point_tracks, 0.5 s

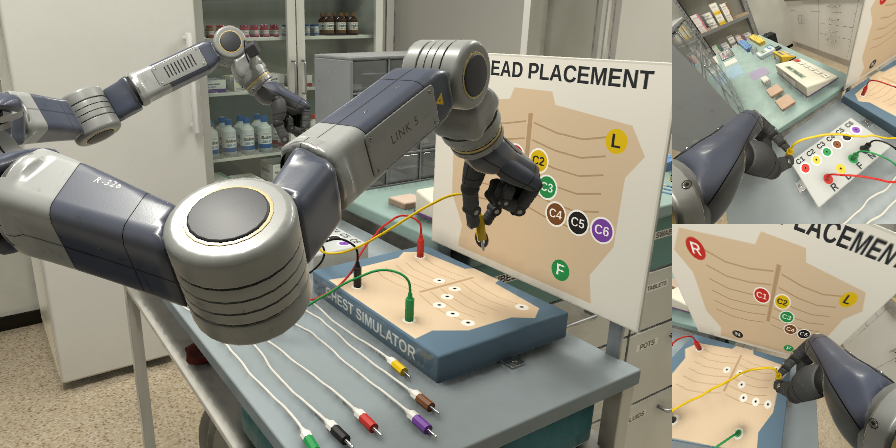R 186 -10 787, -11 79 61, 93 -13 34, 0, tips 14 35 125, 16 56 126, 7 45 63, -10 43 56, -22 42 51. L -83 -155 1245, 9 100 -4, -95 7 -30, 0, tips 14 -36 124, 16 -57 126, 7 -45 63, -10 -43 56, -22 -42 51. Base. Camera 422, -1 -95 -31
0: (507.9, 132.7, 0.714)
1: (474.6, 216.5, 0.783)
2: (488.4, 214.4, 0.790)
3: (0.014, 0.035, 0.125)
4: (0.016, 0.056, 0.126)
5: (0.007, 0.045, 0.063)
6: (-0.010, 0.043, 0.056)
7: (-0.022, 0.042, 0.051)
10: (288.7, 86.6, 1.250)
11: (288.8, 145.8, 1.242)
12: (298.4, 145.4, 1.248)
13: (0.014, -0.036, 0.124)
14: (0.016, -0.057, 0.126)
15: (0.007, -0.045, 0.063)
16: (-0.010, -0.043, 0.056)
17: (-0.022, -0.042, 0.051)
base: (0.000, 0.000, 0.000)

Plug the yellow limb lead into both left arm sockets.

0: (569.3, 192.6, 0.744)
1: (520.5, 252.6, 0.831)
2: (532.9, 250.7, 0.838)
3: (0.016, 0.047, 0.122)
4: (0.018, 0.045, 0.122)
7: (-0.021, 0.041, 0.052)
10: (283.8, 127.2, 1.205)
11: (286.7, 185.6, 1.172)
12: (297.1, 184.9, 1.178)
13: (0.015, -0.043, 0.122)
14: (0.017, -0.050, 0.124)
15: (0.007, -0.045, 0.065)
16: (-0.010, -0.042, 0.058)
17: (-0.021, -0.041, 0.053)
